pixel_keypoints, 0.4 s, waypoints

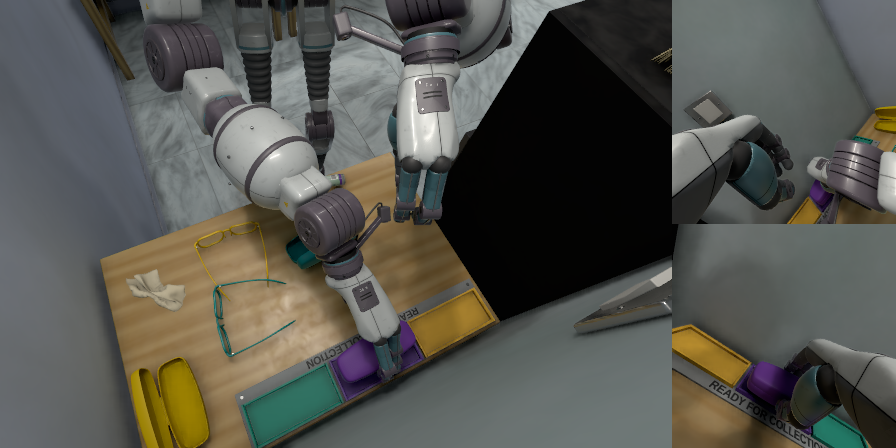R 66 202 665, 3 59 81, 44 72 -54, 57, tips 21 49 151, 31 128 154, 5 126 155. L 97 -31 486, 2 67 74, -9 -74 67, 15, tips 21 -40 153, 34 -76 155, 9 -76 155. Base. Camera 743, 6 -43 -90

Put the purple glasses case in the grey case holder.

R543635518531649510545695521t499508497i500498501m501493501 L584348500567449503573480497t500500500i500500500m500499500 B500500500
